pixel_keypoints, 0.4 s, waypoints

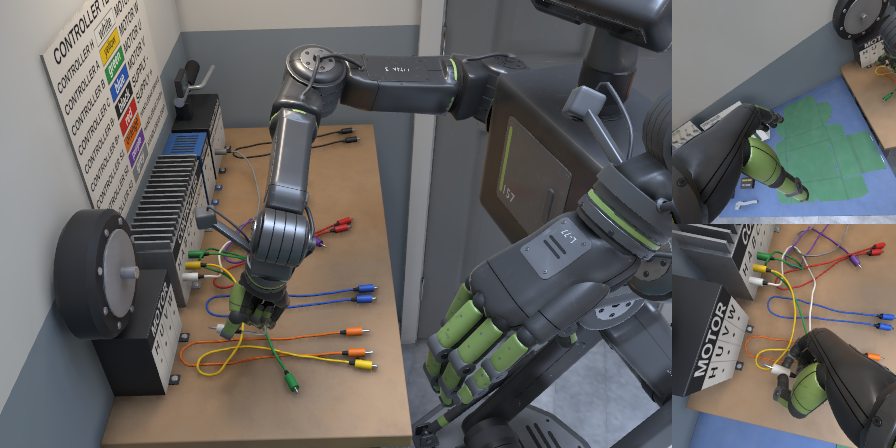R -158 165 908, -45 88 18, 12 -14 98, 1, tips 17 34 106, 19 56 108, 7 45 63, -10 43 56, -22 42 51. L 138 105 508, 2 78 63, 96 -18 19, 96, tips 15 12 123, 21 -106 124, 4 -106 125, -13 -107 122, -28 -104 102. Base. Camera 1634, -2 -78 -63

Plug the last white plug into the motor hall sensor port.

R390600514358711505361706501t504521487i505480487m500499501r500500500l501499500 L689523500727665500600712500t500500500 B500500500
